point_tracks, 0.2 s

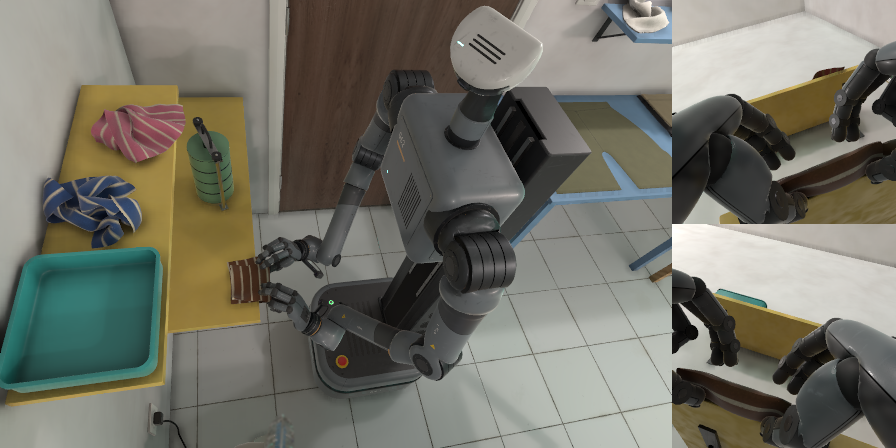R -200 119 1134, -78 45 -43, 14 -55 -82, 33, tips 17 21 123, 26 70 125, 6 70 124, -13 40 67. L -187 184 1090, -95 -30 5, -14 56 82, 33, tips 17 -21 123, 26 -70 125, 6 -71 124, -13 -40 67. Base. Camera 1026, 14 -56 -82
0: (298.1, 245.4, 1.186)
1: (262.5, 270.4, 1.156)
2: (262.3, 261.5, 1.113)
3: (0.017, 0.021, 0.123)
4: (0.026, 0.070, 0.125)
5: (0.006, 0.070, 0.124)
6: (-0.013, 0.040, 0.067)
10: (307.4, 306.4, 1.085)
11: (264.4, 296.6, 1.112)
12: (264.4, 288.2, 1.069)
13: (0.017, -0.021, 0.123)
14: (0.026, -0.070, 0.125)
15: (0.006, -0.071, 0.124)
16: (-0.013, -0.040, 0.067)
base: (0.000, 0.000, 0.000)

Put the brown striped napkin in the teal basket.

0: (298.1, 245.2, 1.185)
1: (262.4, 269.5, 1.152)
2: (262.3, 261.9, 1.115)
3: (0.017, 0.025, 0.123)
4: (0.026, 0.065, 0.125)
5: (0.006, 0.065, 0.124)
6: (-0.013, 0.041, 0.067)
10: (307.4, 306.1, 1.084)
11: (264.3, 295.7, 1.107)
12: (264.3, 288.5, 1.070)
13: (0.017, -0.025, 0.123)
14: (0.026, -0.065, 0.125)
15: (0.006, -0.067, 0.124)
